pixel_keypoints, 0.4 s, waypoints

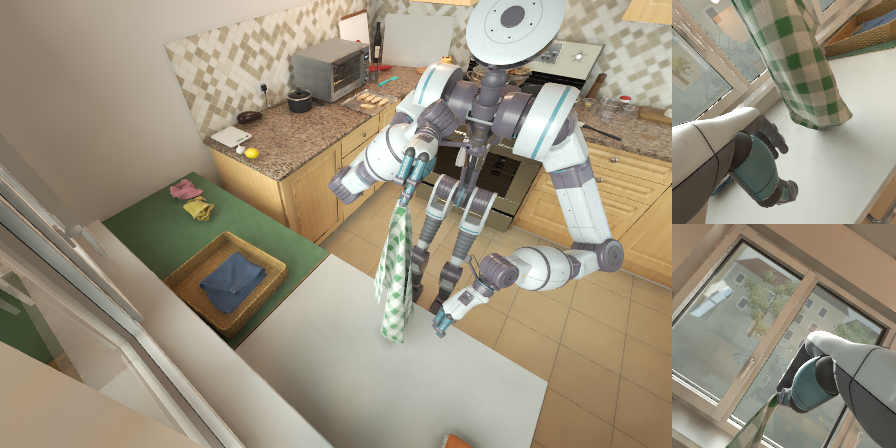R 154 -57 685, -36 93 10, -41 -6 -91, 0, tips 17 48 154, 25 62 154, 9 56 78. L 373 336 1016, -5 78 63, 84 -31 45, 49, tips 21 -23 153, 30 -93 155, 6 -93 154. Base. Camera 1859, -4 -70 -71

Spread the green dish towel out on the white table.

R585404533565477532563476533t505517495i502487495m500500500 L620615500617639502601655498t500500500i500500500 B500500500
